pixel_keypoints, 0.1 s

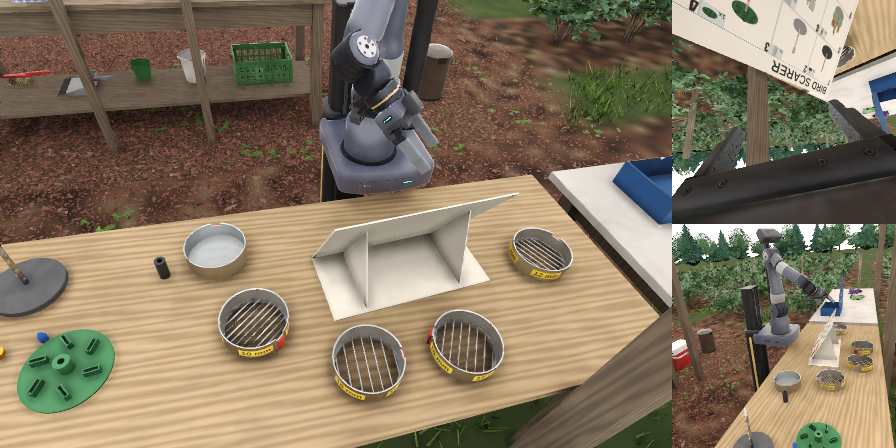R 177 -138 796, 64 73 25, 31 -55 78, 110. Base. Camera 835, 5 -70 -72

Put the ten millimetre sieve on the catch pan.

R550319497583416499591374499 B500500500
